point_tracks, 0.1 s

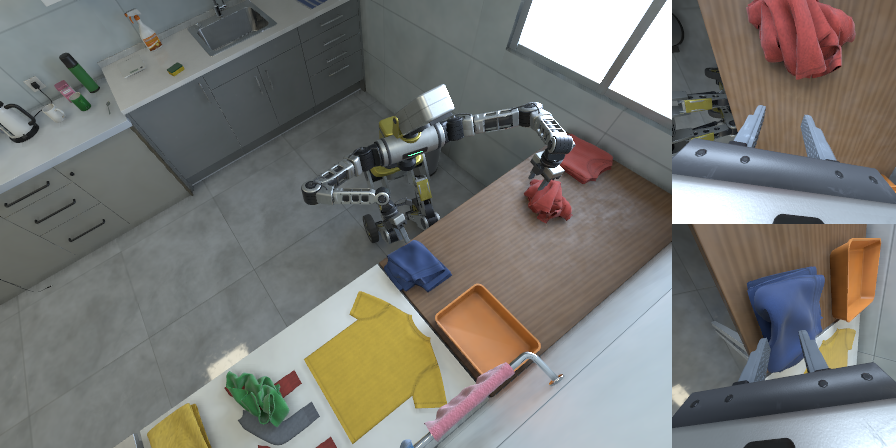R 283 61 1362, 47 82 32, 32 18 -93, 41. L 805 -169 1305, 13 50 85, 30 80 -52, 51. Base. Camera 1345, -14 -50 -86
0: (390.5, 213.7, 1.324)
1: (398.7, 235.9, 1.391)
2: (406.3, 239.1, 1.334)
10: (548.4, 160.9, 1.202)
11: (541.1, 187.4, 1.286)
12: (530.2, 174.4, 1.323)
base: (0.000, 0.000, 0.000)

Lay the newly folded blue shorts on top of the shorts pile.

0: (394.2, 213.9, 1.303)
1: (400.6, 235.2, 1.380)
2: (409.6, 239.8, 1.320)
10: (548.4, 161.0, 1.202)
11: (541.1, 187.4, 1.286)
12: (530.3, 174.5, 1.323)
